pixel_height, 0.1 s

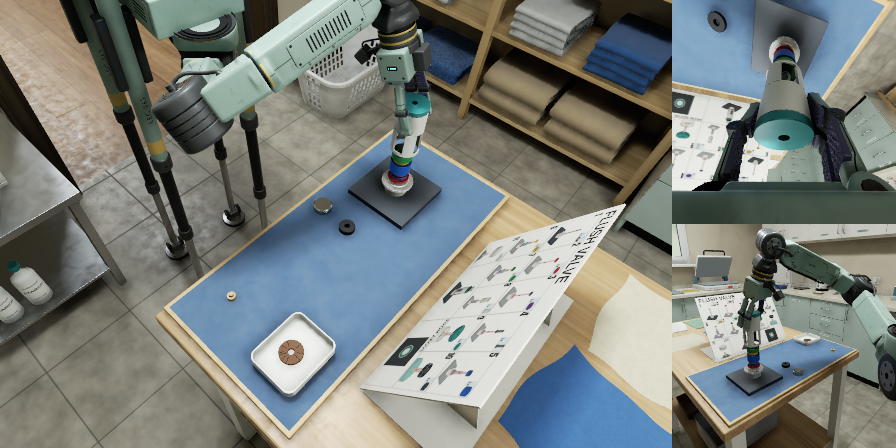R 170 571 687, 31 94 -16, 45 0 89, 56. Base. Camera 804, 4 80 60, 100 -5 0

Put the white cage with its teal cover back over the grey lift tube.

R408129200500500500491 B500500500
